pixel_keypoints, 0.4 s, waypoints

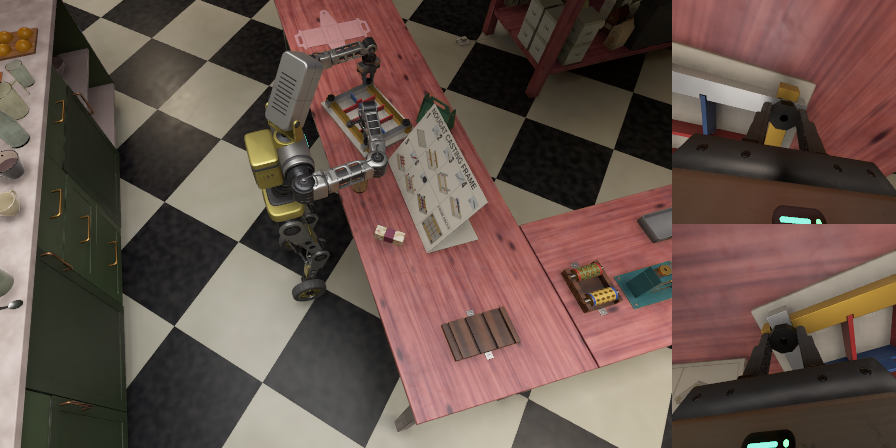R 147 -382 1986, 4 49 87, -38 -80 47, 35. L 163 -727 2181, 3 49 87, 83 -49 25, 35. Base. Camera 2547, -3 -49 -87

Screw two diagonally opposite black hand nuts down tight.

R531349501530378505531373497 L532257500533286497529285504 B500500500
